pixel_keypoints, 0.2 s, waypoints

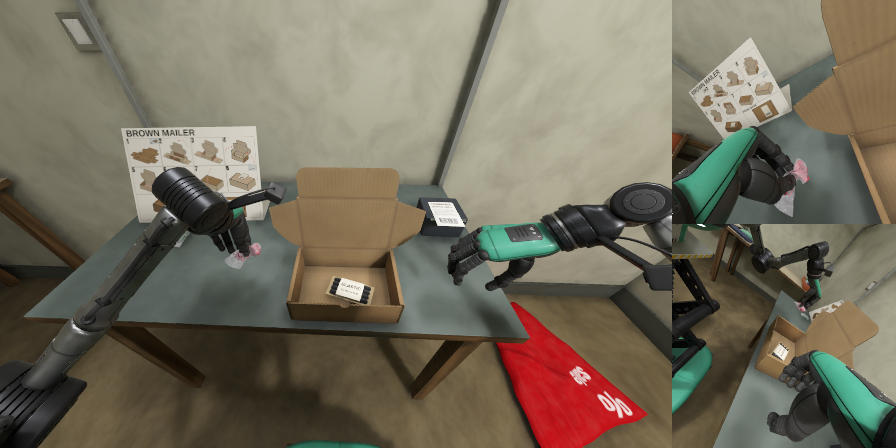R 258 106 416, -12 74 67, -97 -23 8, 45, tips 15 17 124, 21 76 125, 4 76 125, -13 77 122, -28 80 109. L -196 49 482, 2 75 66, 35 61 -71, 1, tips 16 -35 125, 21 -52 126, 4 -50 126, -13 -47 121, -28 -49 109. Base. Camera 1298, -1 -75 -66

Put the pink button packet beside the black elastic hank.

R679516500654589500621578499t500500500i500500500m500500500l500500500 L408464464424538474424532466t501486495i499510496m501505497r500500500l500500500
